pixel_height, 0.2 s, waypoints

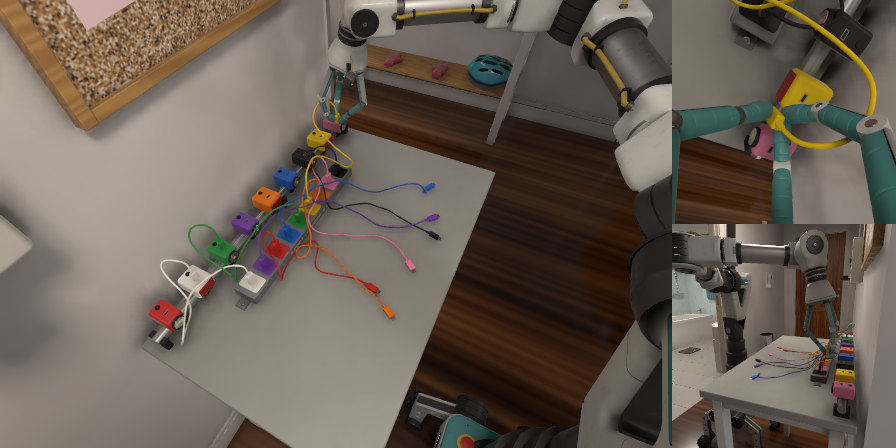R -25 544 764, -21 97 11, -85 -24 47, 3, tips 0 -17 198, 5 1 200, -2 -1 200. Base. Camera 681, -3 79 62, 100 4 0

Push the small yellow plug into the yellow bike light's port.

R324113128499501497520t500518494i474487486m527487485 B500501500
